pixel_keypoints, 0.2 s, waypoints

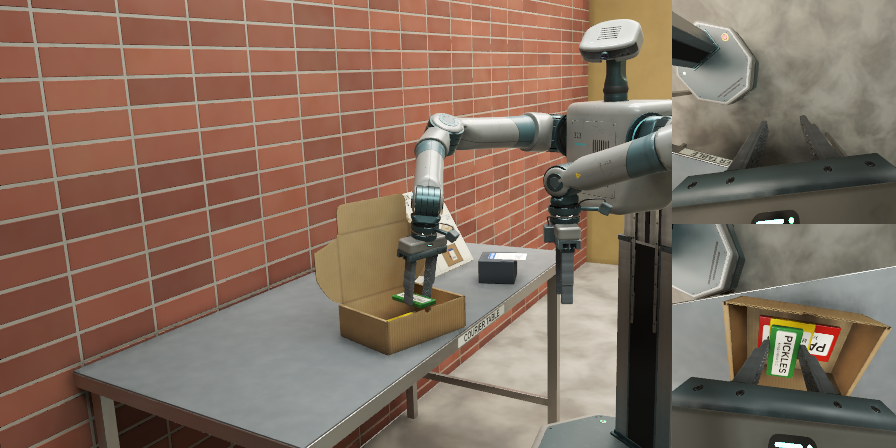R 209 187 1712, -5 94 35, -80 17 -58, 54. L 515 157 1505, 7 98 20, -17 21 -96, 60. Base. Camera 624, -6 -98 -20

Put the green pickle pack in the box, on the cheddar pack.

R585568505589627502572635507 L726525500 B500500500
